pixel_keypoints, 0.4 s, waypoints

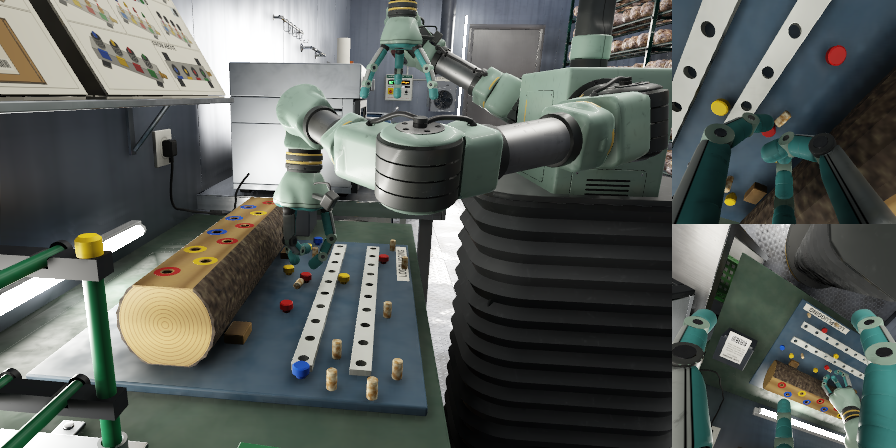R 135 -284 1035, -2 97 26, -10 26 -96, 142, tips 0 -82 147, 71 41 147, -71 41 147. L -59 60 804, -5 98 20, -50 15 -85, 22, tips 0 -15 123, 18 -11 147, -18 -10 147. Base. Camera 331, 2 -97 -26

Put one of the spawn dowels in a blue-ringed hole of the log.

R564214500 L465448506457558501469548510t500494494i500500500m500500500 B500500500
